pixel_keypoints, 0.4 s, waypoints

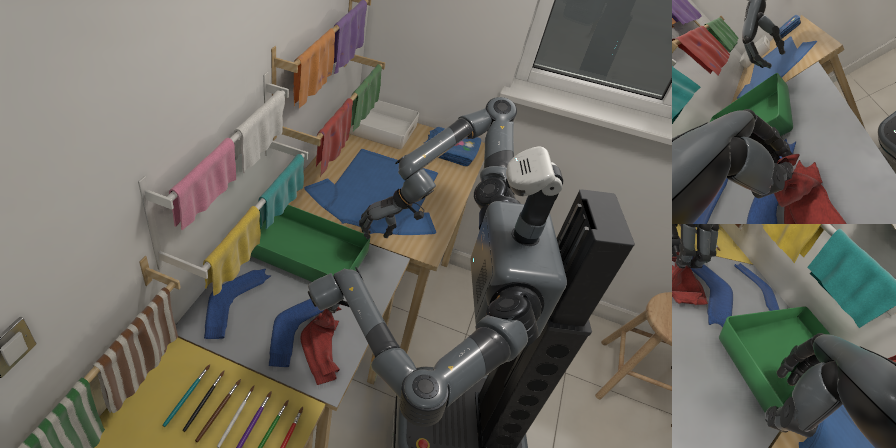R 130 30 1754, -7 73 68, -100 -8 -2, 40, tips 17 19 123, 26 75 124, 6 75 124, -15 75 121. L -9 237 1563, -7 72 69, -15 68 -72, 0, tips 18 -45 120, 25 -60 125, 6 -60 125, -13 -54 121. Base. Camera 1346, 7 -73 -68

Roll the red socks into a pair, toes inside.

R544492475543535478530536473t500513498i500493499m500496499r500498500 L491615473488655480489645480t503479489i498519492m500511495r500499500 B500500500
